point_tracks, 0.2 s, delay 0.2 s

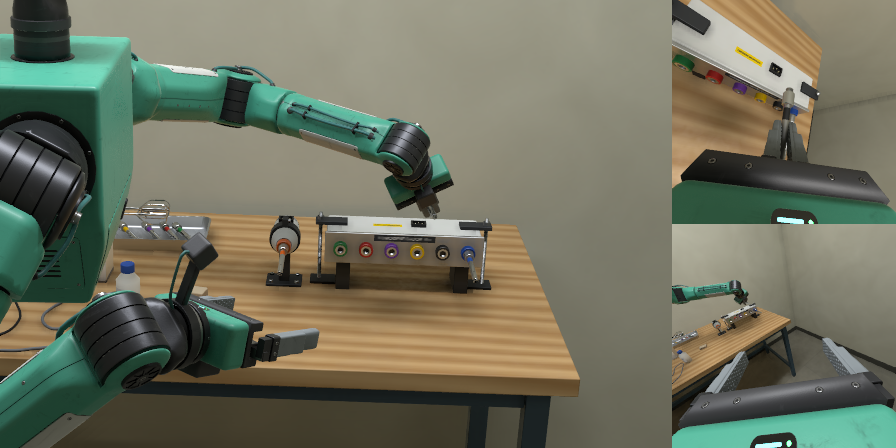R -77 106 1208, 58 -1 81, 79 25 -56, 110. L 174 -30 2078, 28 47 84, 91 -42 -7, 9. Base. Camera 883, 4 -94 -34
0: (187.0, 330.9, 1.111)
1: (219.7, 303.7, 1.245)
2: (310.5, 339.5, 1.172)
10: (414.7, 174.1, 1.978)
11: (436.2, 203.7, 2.077)
12: (421.8, 210.3, 2.079)
base: (0.000, 0.000, 0.000)

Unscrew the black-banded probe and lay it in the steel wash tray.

0: (186.1, 329.9, 1.111)
1: (218.9, 303.1, 1.245)
2: (309.6, 338.7, 1.172)
10: (374.9, 160.6, 2.017)
11: (387.7, 193.3, 2.120)
12: (375.4, 197.4, 2.119)
